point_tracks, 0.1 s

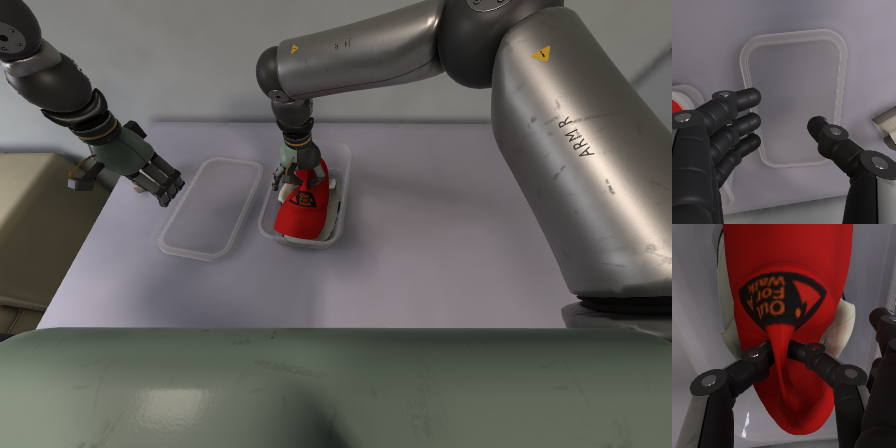R -81 -106 671, 0 50 87, -98 -15 9, 0, tips 0 -11 144, 23 77 145, 0 6 144, -23 87 141. L -379 -75 538, -1 50 87, -94 -30 16, 41, tips 0 30 145, 23 -28 147, 0 -28 147, -23 -28 147. Base. Head 0 60. Camera 1414, 0 -50 -87
0: (299.0, 148.9, 0.567)
1: (308.3, 183.4, 0.670)
2: (301.0, 182.4, 0.672)
3: (0.000, -0.011, 0.144)
4: (0.023, 0.077, 0.145)
5: (0.000, 0.006, 0.144)
6: (-0.023, 0.087, 0.141)
10: (114.4, 144.8, 0.434)
11: (145.0, 184.0, 0.543)
12: (168.5, 191.9, 0.533)
13: (0.000, 0.030, 0.145)
14: (0.023, -0.028, 0.147)
15: (0.000, -0.028, 0.147)
16: (-0.023, -0.028, 0.147)
base: (0.000, 0.000, 0.000)
head: (0.002, 1.047)

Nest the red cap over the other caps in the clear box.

0: (299.8, 152.9, 0.578)
1: (308.9, 186.1, 0.681)
2: (301.7, 185.0, 0.683)
3: (0.000, 0.002, 0.138)
4: (0.023, 0.078, 0.145)
5: (0.000, -0.010, 0.135)
6: (-0.023, 0.089, 0.140)
10: (114.3, 144.8, 0.434)
11: (145.1, 184.0, 0.543)
12: (168.4, 191.9, 0.533)
13: (0.000, 0.030, 0.146)
14: (0.023, -0.027, 0.147)
15: (0.000, -0.027, 0.147)
16: (-0.023, -0.027, 0.147)
